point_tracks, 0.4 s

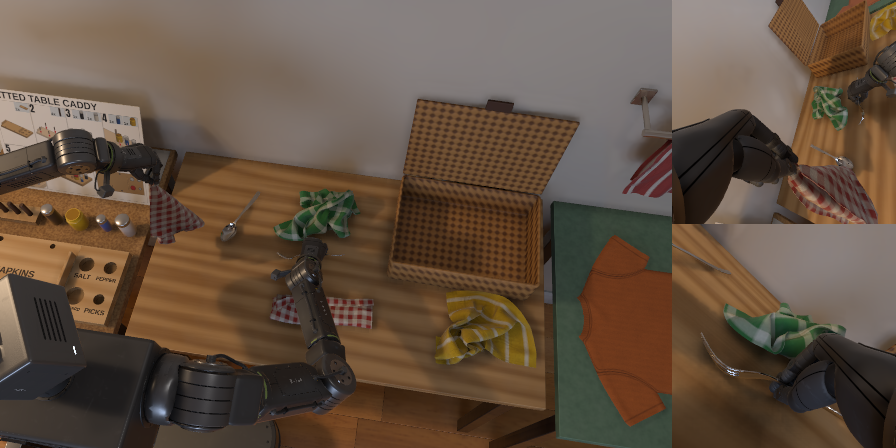R -71 83 1528, 2 26 96, 14 -96 26, 0, tips 10 38 103, 17 39 105, 4 43 106, -10 37 102, -24 41 91. L -399 -96 1211, 0 45 89, -81 53 -27, 0, tips 12 -37 105, 18 -44 106, 3 -43 106, -10 -38 102, -23 -40 92. Base. Camera 1420, 1 -45 -89
0: (306.0, 243.5, 1.413)
1: (308.7, 256.9, 1.526)
2: (309.8, 249.8, 1.531)
3: (0.010, 0.038, 0.103)
4: (0.017, 0.039, 0.105)
5: (0.004, 0.043, 0.106)
6: (-0.010, 0.037, 0.102)
7: (-0.024, 0.041, 0.091)
10: (133.9, 147.4, 1.104)
11: (147.3, 181.2, 1.208)
12: (155.5, 176.5, 1.214)
13: (0.012, -0.037, 0.105)
14: (0.018, -0.044, 0.106)
15: (0.003, -0.043, 0.106)
16: (-0.010, -0.038, 0.102)
17: (-0.023, -0.040, 0.092)
base: (0.000, 0.000, 0.000)

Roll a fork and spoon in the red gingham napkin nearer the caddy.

0: (306.0, 243.5, 1.413)
1: (308.6, 256.9, 1.526)
2: (309.8, 249.9, 1.531)
3: (0.014, 0.044, 0.101)
4: (0.017, 0.035, 0.103)
5: (0.004, 0.039, 0.104)
7: (-0.023, 0.041, 0.091)
10: (133.8, 147.4, 1.104)
11: (147.3, 181.2, 1.208)
12: (155.5, 176.6, 1.214)
13: (0.017, -0.072, 0.083)
14: (0.015, -0.022, 0.095)
15: (0.004, -0.031, 0.100)
16: (-0.010, -0.039, 0.102)
